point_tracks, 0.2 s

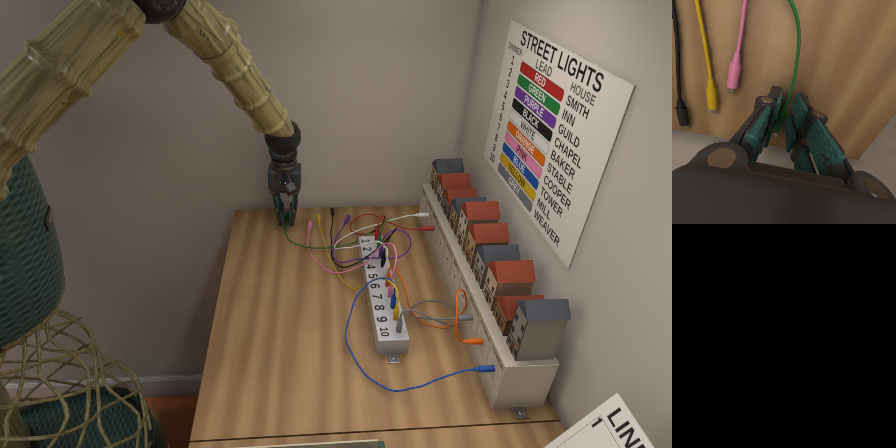R -132 -23 1286, -2 81 58, -100 -2 -1, 17. Base. Camera 718, 1 -83 -55
0: (283.8, 175.2, 1.216)
1: (292.6, 214.3, 1.286)
2: (278.9, 214.1, 1.286)
base: (0.000, 0.000, 0.000)

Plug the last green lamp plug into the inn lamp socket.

0: (283.6, 177.4, 1.219)
1: (292.4, 216.3, 1.289)
2: (278.7, 216.1, 1.289)
